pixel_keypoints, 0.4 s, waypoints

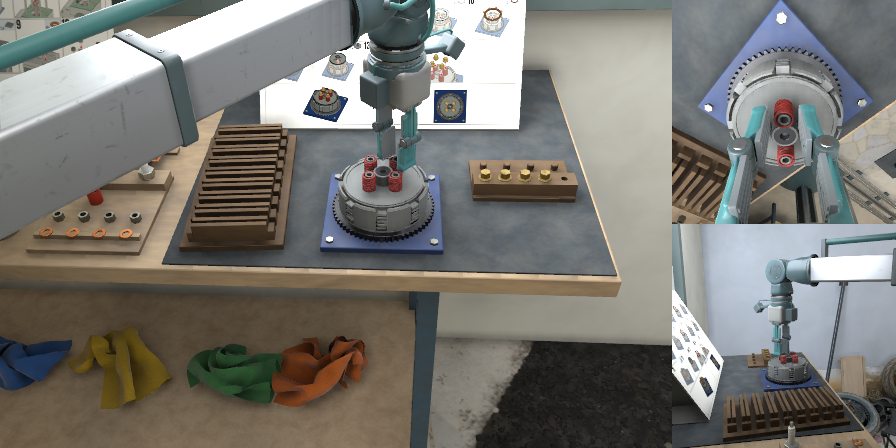R 79 -94 837, 6 74 66, 64 48 -59, 25. Base. Camera 581, -5 -75 -66

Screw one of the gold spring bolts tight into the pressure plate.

R565243483550364480577378489 B500500500
